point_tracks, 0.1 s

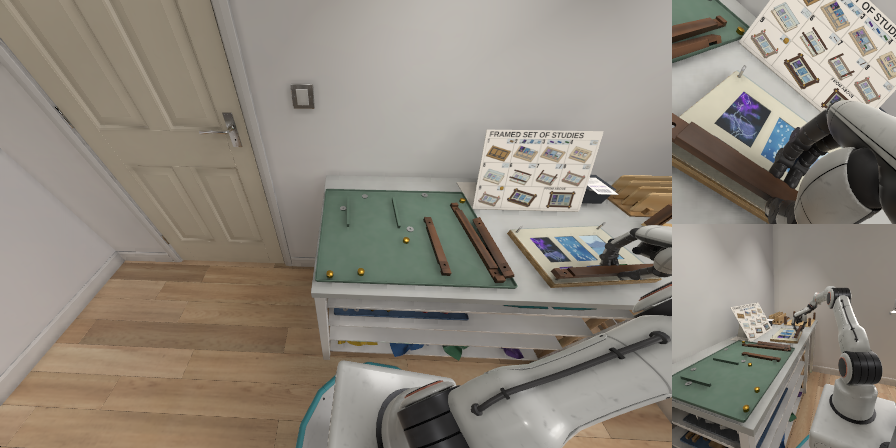R 798 126 632, 0 69 73, -5 -73 69, 19, tips 20 47 176, 33 88 177, 8 88 177, -14 61 79, -31 60 72. Base. Camera 609, 0 -71 -71
0: (663.2, 240.9, 0.545)
1: (624.4, 273.7, 0.619)
2: (611.6, 261.7, 0.646)
3: (0.020, 0.047, 0.176)
4: (0.033, 0.088, 0.177)
5: (0.008, 0.088, 0.177)
6: (-0.014, 0.061, 0.079)
7: (-0.031, 0.060, 0.072)
base: (0.000, 0.000, 0.000)

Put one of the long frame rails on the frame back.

0: (660.4, 242.2, 0.549)
1: (619.8, 272.4, 0.628)
2: (611.9, 264.9, 0.645)
3: (0.023, 0.083, 0.161)
4: (0.031, 0.070, 0.171)
5: (0.008, 0.070, 0.169)
6: (-0.015, 0.060, 0.079)
7: (-0.031, 0.060, 0.073)
